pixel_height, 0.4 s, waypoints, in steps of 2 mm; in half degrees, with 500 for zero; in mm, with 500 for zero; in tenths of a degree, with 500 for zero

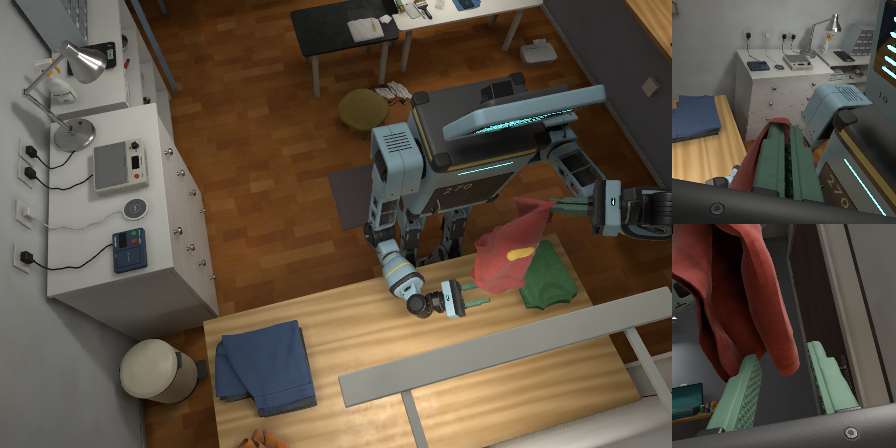R 443 1332 414, 86 -51 7, 7 -1 -100, 40. L 477 880 471, -90 35 25, 27 0 96, 2. Base. Camera 2414, 0 90 44, 100 1 0

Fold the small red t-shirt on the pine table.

R493289548500500500497 L554204767500500500498 B500500500
